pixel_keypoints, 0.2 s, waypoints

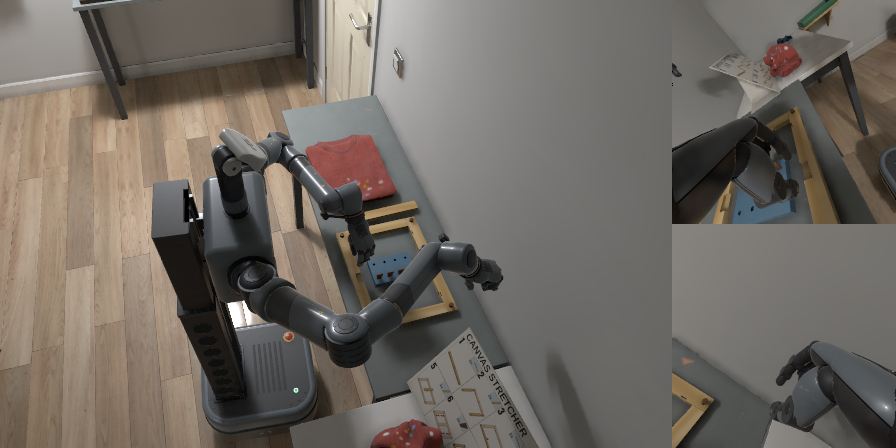R 390 166 1475, -1 61 79, 97 -19 16, 12, tips 17 27 123, 25 67 125, 6 44 75, -13 40 66. L 73 109 1771, -1 61 79, -48 -70 53, 15, tips 17 -25 124, 25 -68 125, 6 -44 75, -13 -40 67. Base. Camera 1575, 2 -61 -79

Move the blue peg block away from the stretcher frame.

R650552500636589500645587500t500501500i500500500m500500500r500500499 L523516500517539503525557497t499515501i502482499m500496512r500499507 B500500500
